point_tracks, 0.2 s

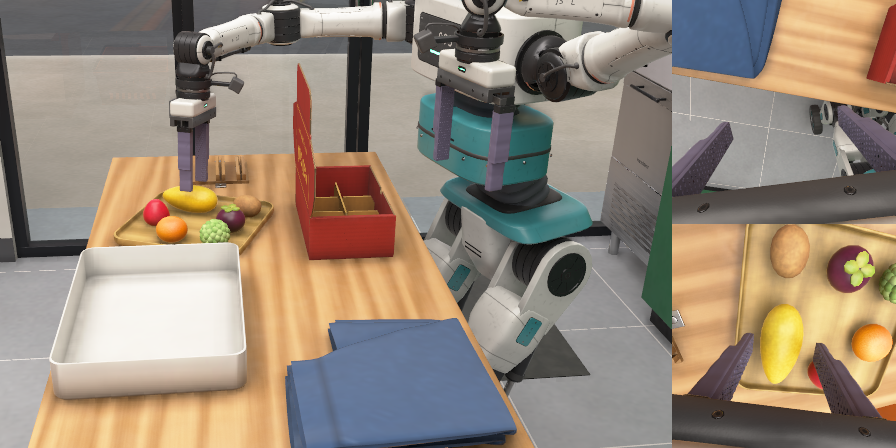R -283 -88 1681, -5 95 31, -21 29 -93, 73. L 198 -87 1276, -3 91 41, -44 -38 81, 128. Base. Camera 691, 3 -91 -41
0: (192.8, 119.5, 1.644)
1: (201.3, 173.5, 1.724)
2: (184.4, 184.7, 1.637)
10: (473.0, 88.0, 1.226)
11: (438.9, 150.3, 1.336)
12: (494.9, 182.1, 1.216)
base: (0.000, 0.000, 0.000)

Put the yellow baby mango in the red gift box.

0: (193.4, 128.8, 1.652)
1: (201.7, 182.2, 1.732)
2: (184.9, 193.8, 1.645)
10: (473.1, 87.9, 1.226)
11: (439.0, 150.2, 1.336)
12: (495.0, 182.1, 1.216)
